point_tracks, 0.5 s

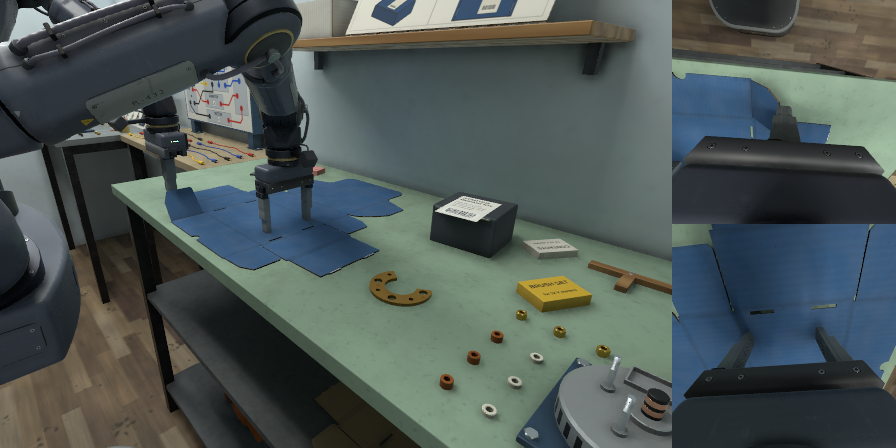R -101 -7 808, 0 93 37, -73 25 -63, 90. L -369 -87 872, -2 92 39, -68 -30 67, 0. Base. Camera 315, 0 -93 -38
0: (283.2, 162.5, 0.764)
1: (306.8, 213.2, 0.843)
2: (263.7, 226.4, 0.774)
10: (162.0, 129.9, 0.825)
11: (168.2, 183.3, 0.878)
12: (171.7, 185.4, 0.865)
base: (0.000, 0.000, 0.000)

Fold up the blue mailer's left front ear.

0: (283.1, 167.7, 0.767)
1: (306.6, 217.7, 0.847)
2: (263.4, 231.1, 0.778)
10: (176.1, 137.1, 0.779)
11: (183.7, 194.1, 0.827)
12: (187.7, 195.9, 0.813)
